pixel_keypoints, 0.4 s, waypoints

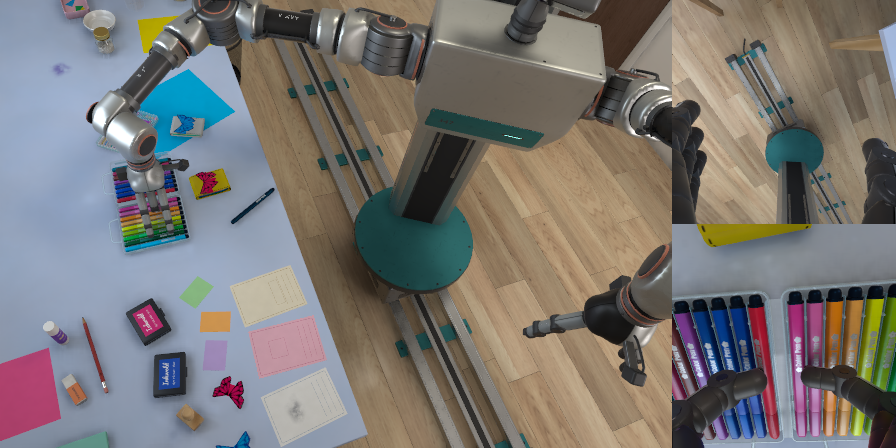R -439 -64 1266, -12 49 87, 32 85 -43, 24, tips 0 -22 129, 23 102 129, 0 20 131, -23 102 129. L 379 183 816, -11 51 86, -98 -22 0, 126, tips 0 76 145, 23 -74 147, 0 -74 147, -23 -74 147. Base. Camera 1115, 11 -51 -86

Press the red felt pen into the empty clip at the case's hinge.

R309420506317449507321475504t500500500i500500500m500500500r500500500 L786633500 B500500500
